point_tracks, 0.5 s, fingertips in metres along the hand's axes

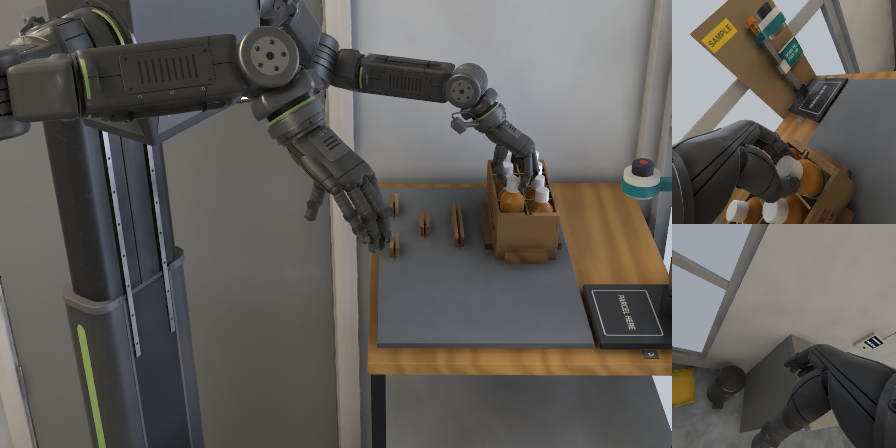R 12 1 1164, 3 87 50, 82 26 -51, 81, tips 13 -10 103, 18 89 104, 3 90 105, -11 90 102, -24 88 86. L 328 -76 1915, 4 88 47, -93 -14 34, 17, tips 12 -23 104, 21 -53 105, 5 -53 105, -9 -35 47, -18 -35 43. Base. Camera 1044, -3 -87 -49
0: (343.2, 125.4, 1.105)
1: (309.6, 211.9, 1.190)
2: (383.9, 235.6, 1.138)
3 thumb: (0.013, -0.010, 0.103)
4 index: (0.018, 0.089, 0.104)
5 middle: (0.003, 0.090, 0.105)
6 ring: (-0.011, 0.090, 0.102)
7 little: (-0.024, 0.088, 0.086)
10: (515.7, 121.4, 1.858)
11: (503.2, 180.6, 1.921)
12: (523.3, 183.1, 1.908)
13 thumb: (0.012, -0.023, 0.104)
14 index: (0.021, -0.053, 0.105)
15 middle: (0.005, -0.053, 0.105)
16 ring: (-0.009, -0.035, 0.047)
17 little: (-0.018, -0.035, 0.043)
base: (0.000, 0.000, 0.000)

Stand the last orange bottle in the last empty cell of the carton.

0: (342.3, 125.7, 1.104)
1: (308.9, 212.2, 1.189)
2: (383.2, 235.9, 1.138)
10: (514.7, 135.2, 1.871)
11: (501.9, 193.5, 1.934)
12: (523.0, 196.2, 1.921)
13 thumb: (0.012, -0.022, 0.104)
14 index: (0.021, -0.055, 0.105)
15 middle: (0.005, -0.054, 0.105)
